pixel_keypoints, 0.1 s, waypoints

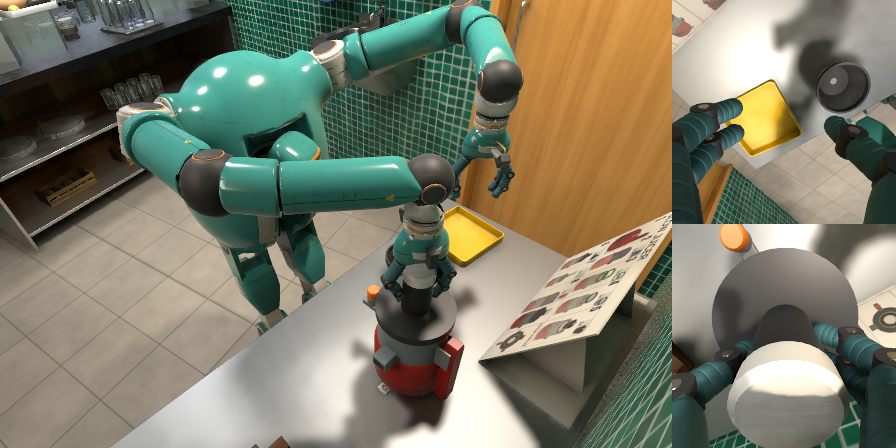R 141 116 706, 6 75 65, 96 -22 16, 43, tips 0 -30 145, 12 30 147, -12 30 146. L 297 -72 854, 5 75 66, -99 9 -3, 65, tips 0 41 146, 12 -40 147, -12 -40 147. Base. Camera 802, -6 -76 -65

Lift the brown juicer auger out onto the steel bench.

R583522498573611482583582512t500533486i500472491m500472491 L649372500616450500658444500t500500500i500500500m500500500 B500500500
